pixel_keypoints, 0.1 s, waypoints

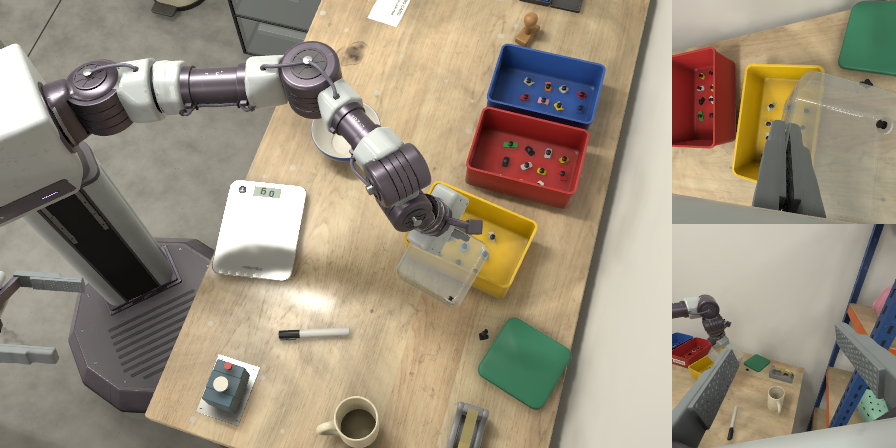R -353 121 1014, 100 7 -3, -7 70 -71, 104. L 239 19 1430, 58 24 78, -48 87 10, 2. Camera 2401, -8 -41 -91

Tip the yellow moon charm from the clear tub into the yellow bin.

R140629500241585500210698500 L624469497653486498659476496
